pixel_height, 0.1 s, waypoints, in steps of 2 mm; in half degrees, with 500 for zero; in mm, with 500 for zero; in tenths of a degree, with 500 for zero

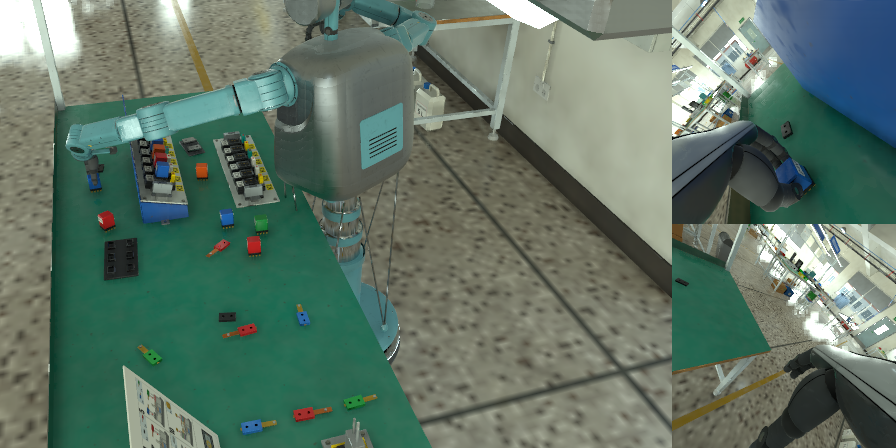R -33 917 2330, 0 100 0, -71 0 71, 96, tips 15 -11 123, 21 104 124, 4 105 125. L -724 1159 1798, 0 100 0, 37 0 -93, 25, tips 15 -26 124, 21 -66 125, 4 -67 125. Base. Camera 1993, 2 59 81, 100 -3 0

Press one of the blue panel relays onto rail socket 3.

R318045538499499499500t499499500m500501500 L093177417500499500485t502481494i499514496m500508498 B501500500
